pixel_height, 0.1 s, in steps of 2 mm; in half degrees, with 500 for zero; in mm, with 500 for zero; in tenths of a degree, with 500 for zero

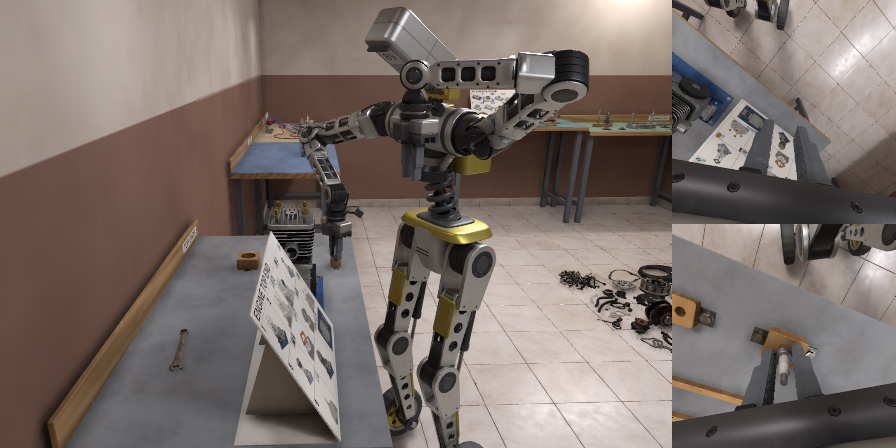R 1 633 1585, 0 100 0, 60 0 -80, 20. L 167 250 1107, 0 100 0, 50 0 -87, 24. Base. Camera 1431, 0 32 95, 100 0 0

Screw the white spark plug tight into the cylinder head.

R335248409500500500480 B500500500
